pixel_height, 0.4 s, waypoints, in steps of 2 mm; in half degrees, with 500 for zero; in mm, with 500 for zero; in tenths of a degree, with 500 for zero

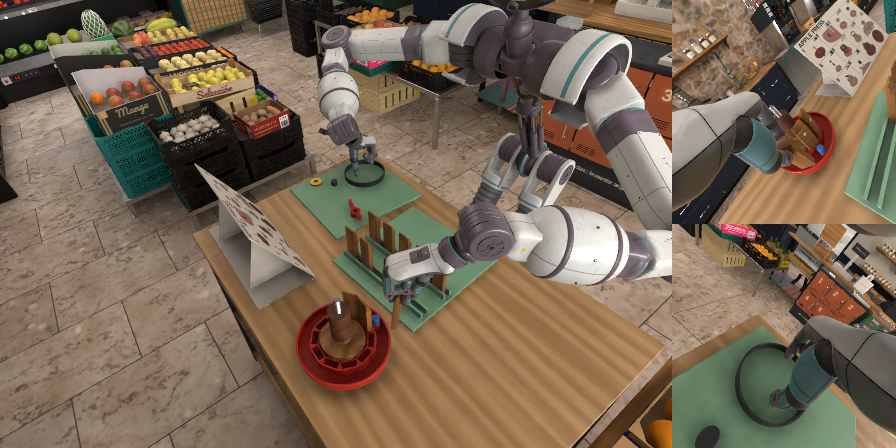R 17 893 1264, 1 100 1, 65 -1 76, 43, tips 21 14 154, 21 101 155, 8 54 93. L 65 739 540, -18 98 -5, 98 18 1, 0, tips 21 -42 153, 25 -71 155, 8 -55 79. Base. Camera 1806, -7 68 73, 99 10 0

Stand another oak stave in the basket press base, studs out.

R363165457500500500501t500500500i500500500m500500500 L378311520499501501499t502486495i502514495m500500500 B500500500
